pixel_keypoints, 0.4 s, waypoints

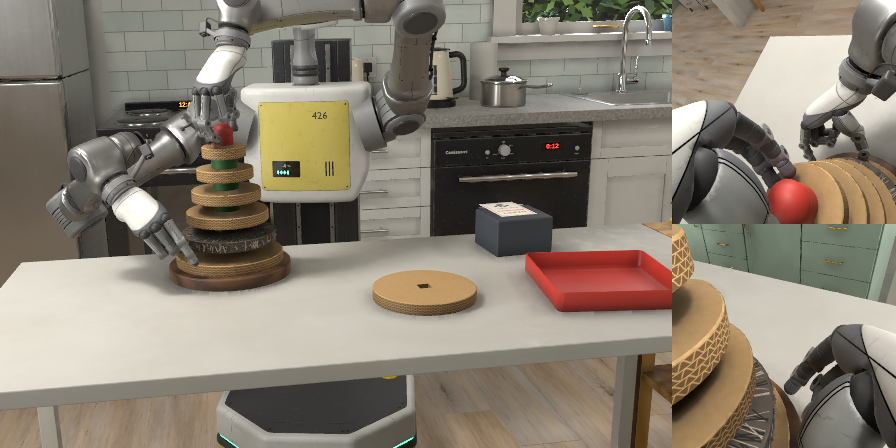R -274 50 1402, 53 72 45, 42 24 -87, 51, tips 11 5 134, 16 97 135, 7 47 81, -10 43 72. L -208 -171 1406, 15 89 44, 44 -45 77, 45, tips 14 -20 134, 25 -81 135, 7 -82 135, -11 -44 71. Base. Camera 1240, -2 -97 -25

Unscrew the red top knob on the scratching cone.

R308470501346535499355549502t500501500i500500500m500500500r500500500 L367262516402352484370365518t500500500i500500500m500501500r500501500 B500500500
